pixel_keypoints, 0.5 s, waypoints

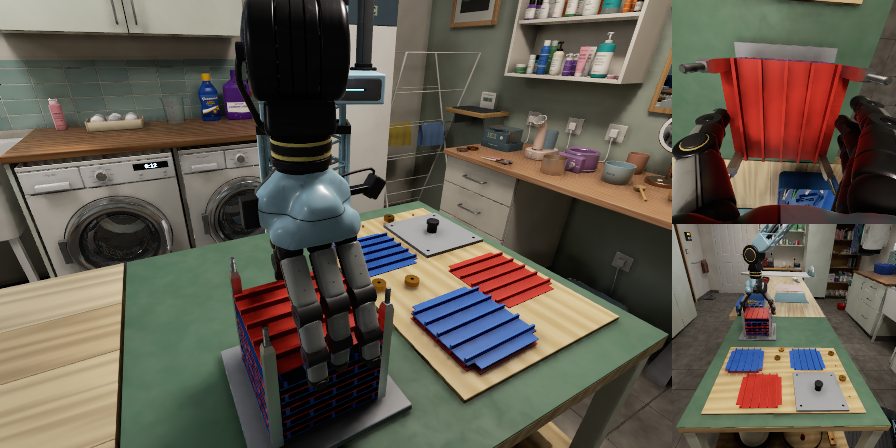R -35 98 430, -1 89 45, 46 40 -79, 144, tips 0 -86 176, 30 95 176, 0 81 179, -30 94 176. Base. Camera 413, 1 -90 -44

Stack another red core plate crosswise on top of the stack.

R468502518450585501499694530t500511503i500500500m500485503r500500500 B500500501
